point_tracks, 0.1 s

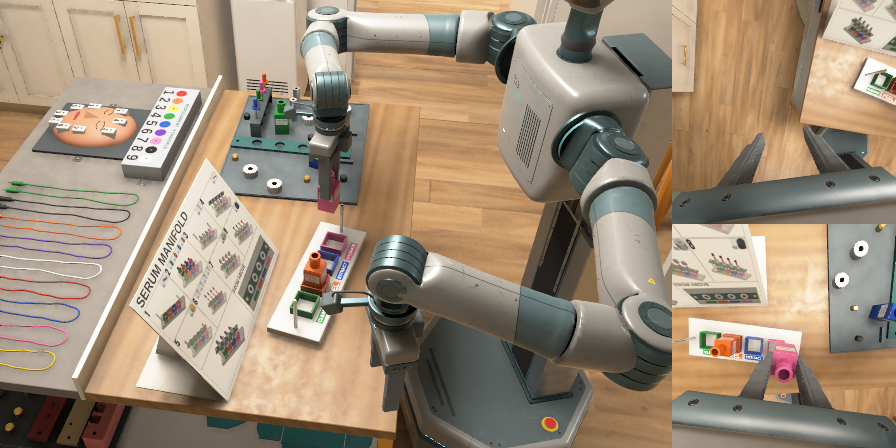R -15 -82 1530, -2 72 69, 34 -65 68, 40. L 75 245 1055, -1 72 69, -19 -68 71, 71. Base. Camera 1181, 2 -72 -69
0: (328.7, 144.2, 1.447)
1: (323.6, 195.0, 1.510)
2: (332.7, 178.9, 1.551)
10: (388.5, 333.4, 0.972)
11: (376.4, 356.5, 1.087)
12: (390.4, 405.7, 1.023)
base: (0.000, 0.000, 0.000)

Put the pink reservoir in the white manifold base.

0: (334.7, 168.4, 1.457)
1: (330.1, 217.2, 1.521)
2: (337.6, 202.2, 1.558)
10: (388.5, 333.2, 0.972)
11: (376.4, 356.3, 1.087)
12: (390.3, 405.5, 1.023)
